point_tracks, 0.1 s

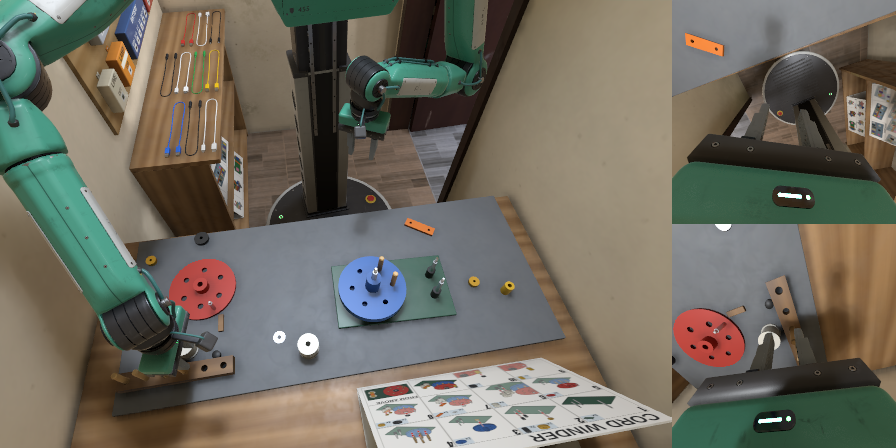R -296 256 716, 0 56 83, 0 83 -56, 30. L 65 -183 928, 0 56 83, -94 -28 19, 44. Base. Camera 851, 0 -56 -83
0: (159.3, 335.3, 0.617)
1: (186.6, 340.8, 0.730)
2: (180.8, 367.3, 0.702)
10: (363.8, 112.4, 0.829)
11: (348.8, 147.6, 0.934)
12: (372.7, 153.7, 0.922)
base: (0.000, 0.000, 0.000)

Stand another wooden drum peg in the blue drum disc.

0: (144.9, 342.7, 0.613)
1: (174.9, 347.2, 0.727)
2: (168.3, 374.1, 0.699)
10: (364.0, 112.3, 0.829)
11: (348.9, 147.6, 0.934)
12: (372.8, 153.7, 0.922)
